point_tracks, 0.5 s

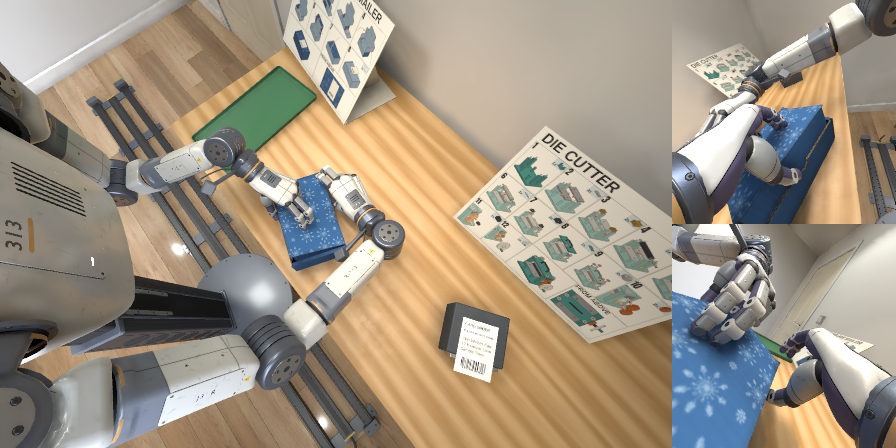R -19 -92 784, -38 -27 88, -43 -79 -43, 64, tips 18 8 125, 24 86 125, 6 86 125, -10 40 67, -21 39 59. L -115 -10 748, 19 65 74, -89 -19 41, 73, tips 13 -4 124, 24 -91 126, 7 -94 125, -10 -41 66, -22 -39 59. Base. Camera 798, -7 -31 -95
0: (347.1, 196.6, 0.678)
1: (334.7, 201.0, 0.802)
2: (320.6, 173.8, 0.766)
3: (0.018, 0.008, 0.125)
4: (0.024, 0.086, 0.125)
5: (0.006, 0.086, 0.125)
6: (-0.010, 0.040, 0.067)
7: (-0.021, 0.039, 0.059)
10: (271.7, 182.7, 0.660)
11: (273.4, 215.4, 0.767)
12: (304.5, 222.4, 0.729)
13: (0.013, -0.004, 0.124)
14: (0.024, -0.091, 0.126)
15: (0.007, -0.094, 0.125)
16: (-0.010, -0.041, 0.066)
17: (-0.022, -0.039, 0.059)
base: (0.000, 0.000, 0.000)

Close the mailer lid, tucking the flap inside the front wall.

0: (347.0, 196.7, 0.677)
1: (334.7, 201.1, 0.801)
2: (320.5, 173.8, 0.765)
3: (0.016, 0.007, 0.124)
10: (270.7, 188.8, 0.681)
11: (274.7, 220.1, 0.785)
12: (299.5, 226.1, 0.755)
13: (0.014, -0.006, 0.125)
14: (0.024, -0.090, 0.126)
15: (0.005, -0.085, 0.125)
17: (-0.021, -0.039, 0.059)
